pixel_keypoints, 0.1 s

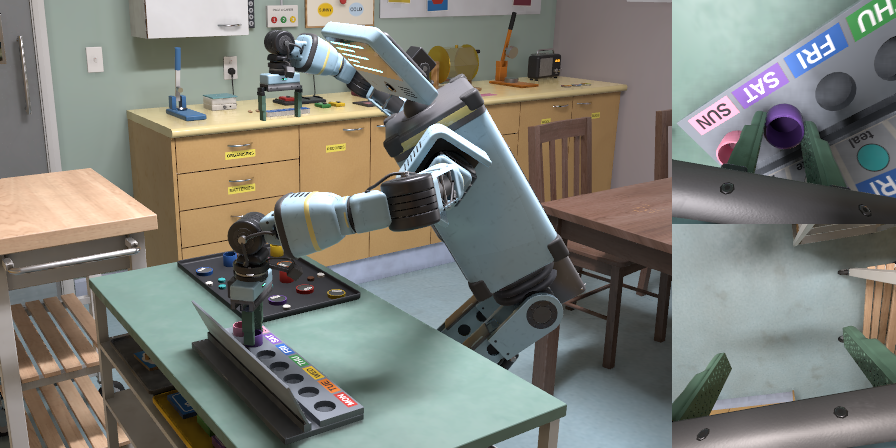R -164 -322 2298, -1 96 29, -80 17 -57, 110. L -163 217 1533, -1 96 29, -24 28 -93, 35. Base. Camera 702, 0 -96 -29

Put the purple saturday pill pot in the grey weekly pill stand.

L415581502411677497422656506
